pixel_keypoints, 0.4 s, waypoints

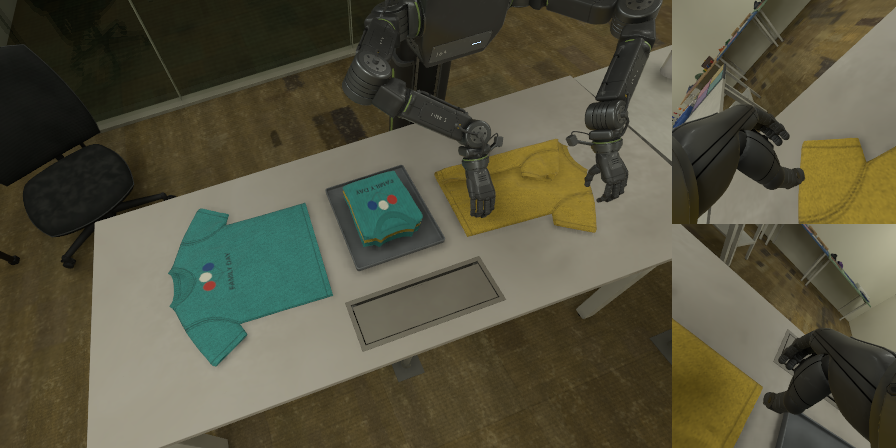R 388 -53 1050, 9 54 83, 25 80 -55, 41, tips 13 13 104, 18 66 105, 4 66 105, -10 66 102, -23 68 92. L 690 -88 1037, 10 54 83, -31 -78 54, 41, tips 13 -13 104, 18 -66 105, 4 -66 105, -11 -66 102, -23 -68 92. Base. Camera 997, -10 -54 -83

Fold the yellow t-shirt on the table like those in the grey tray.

R648457552633481548644510545t500500500i500500500m499501500l500500500 L773446531748473527756500528t500501500i500499500m500500499r500500500l500500500 B500500500
